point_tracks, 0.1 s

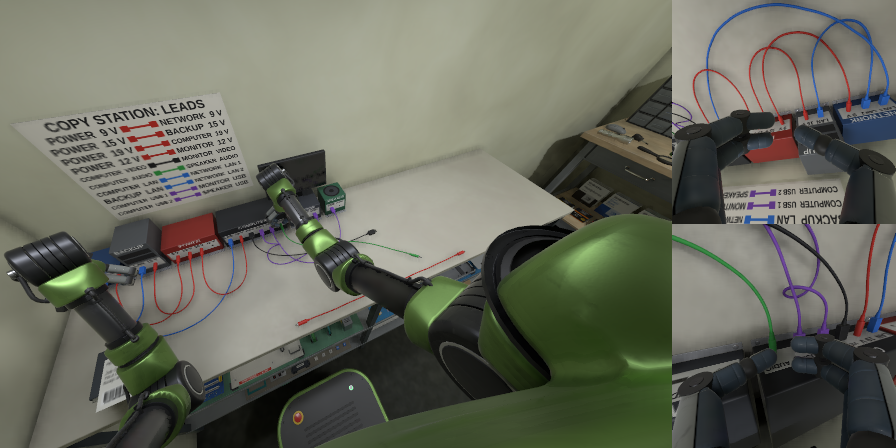R -220 1 882, -36 66 65, -82 11 -56, 13, tips 0 -16 129, 12 15 131, -12 14 130. L -571 146 598, -1 38 92, -100 1 -1, 19, tips 0 19 129, 12 -17 130, -12 -18 131. Base. Head -24 50. Camera 1601, 0 -64 -77
0: (285.6, 201.0, 0.804)
1: (283.1, 222.7, 0.892)
2: (274.9, 223.7, 0.873)
3: (0.000, -0.016, 0.129)
4: (0.012, 0.015, 0.131)
5: (-0.012, 0.014, 0.130)
10: (73.1, 269.1, 0.488)
11: (113.8, 277.8, 0.598)
12: (128.8, 277.6, 0.599)
13: (0.000, 0.019, 0.129)
14: (0.012, -0.017, 0.130)
15: (-0.012, -0.018, 0.131)
base: (0.000, 0.000, 0.000)
head: (-0.420, 0.874)

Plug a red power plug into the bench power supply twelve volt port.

0: (287.1, 203.7, 0.746)
1: (281.7, 223.9, 0.838)
2: (273.4, 225.3, 0.817)
3: (0.000, -0.016, 0.130)
5: (-0.012, 0.015, 0.130)
10: (73.1, 269.2, 0.487)
11: (113.8, 277.9, 0.598)
12: (128.7, 277.7, 0.598)
13: (0.000, 0.020, 0.130)
14: (0.012, -0.018, 0.131)
